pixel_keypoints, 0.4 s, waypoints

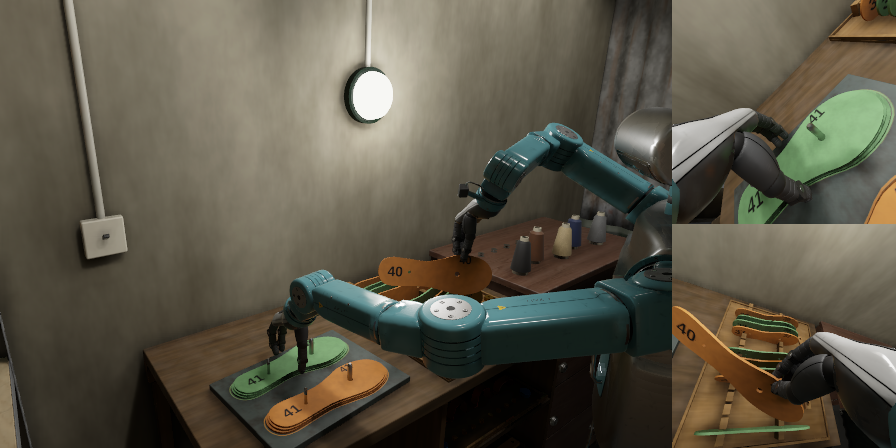R 290 71 1076, -14 99 9, -14 -11 98, 0, tips 15 40 124, 23 54 125, 5 53 125. L -99 282 1000, -3 96 29, 62 24 -75, 73, tips 15 -1 125, 24 -92 126, 7 -87 126. Base. Camera 614, 0 -95 -30

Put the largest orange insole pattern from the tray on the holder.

R606470522587538486589542485t502516494i499492497m500493496 L465576477475671485454631498t500504500i500496500m500491500 B500500500
